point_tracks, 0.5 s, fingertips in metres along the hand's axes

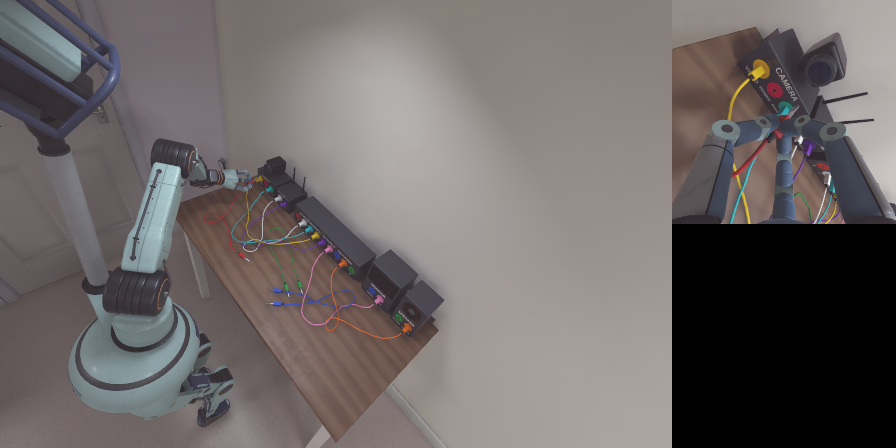R -406 -201 1431, 57 -4 82, 82 15 -56, 6, tips 0 -14 145, 4 2 141, -12 7 145. Base. Camera 1889, 18 -67 -72
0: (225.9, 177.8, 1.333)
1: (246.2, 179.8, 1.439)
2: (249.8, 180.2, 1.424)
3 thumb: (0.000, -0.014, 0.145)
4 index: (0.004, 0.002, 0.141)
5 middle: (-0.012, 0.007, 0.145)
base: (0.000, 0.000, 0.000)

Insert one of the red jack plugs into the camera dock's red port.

0: (232.4, 184.1, 1.398)
1: (251.7, 185.5, 1.503)
2: (254.4, 185.8, 1.491)
3 thumb: (-0.001, -0.002, 0.139)
4 index: (0.006, 0.002, 0.142)
5 middle: (0.002, -0.009, 0.133)
